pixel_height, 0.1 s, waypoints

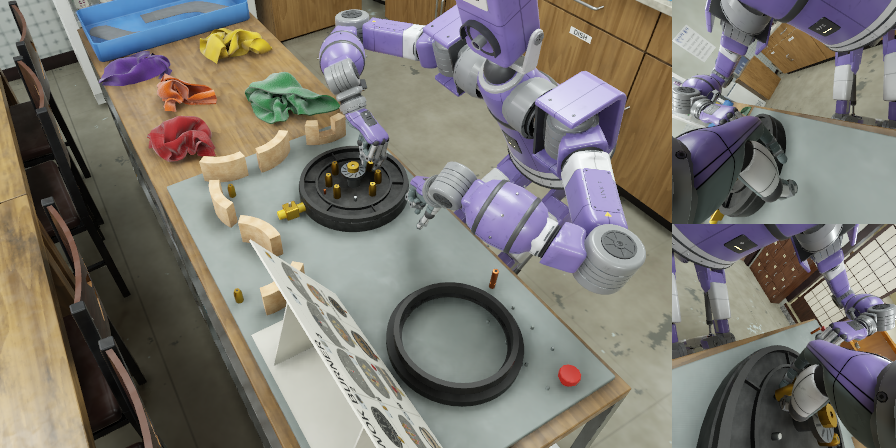R 43 906 1056, -15 96 -22, 76 -3 -65, 0, tips 7 40 122, 17 62 125, 7 45 62, -10 43 55. L 147 900 865, -25 97 1, 3 2 -100, 15, tips 15 -26 125, 15 -68 125, 7 -43 74, -10 -40 66. Base. Camera 967, -3 73 69, 100 4 0

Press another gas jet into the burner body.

R369169044500500500500t513540475i509453470m500500500r500498501 L419216068500500500501t500500500i500500500m500500500r500500500 B500500500
